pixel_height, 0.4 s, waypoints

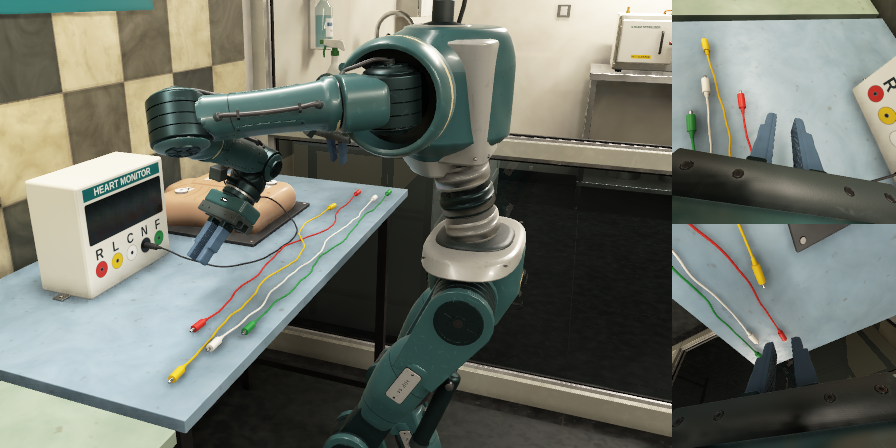R 9 406 1618, 12 92 38, -85 -11 52, 20. L -243 441 1034, -51 70 -50, -70 -1 71, 20. Base. Camera 538, 0 35 94, 100 -1 0

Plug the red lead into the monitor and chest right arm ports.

R352170084529484472500 L212276075500460499500 B500500500
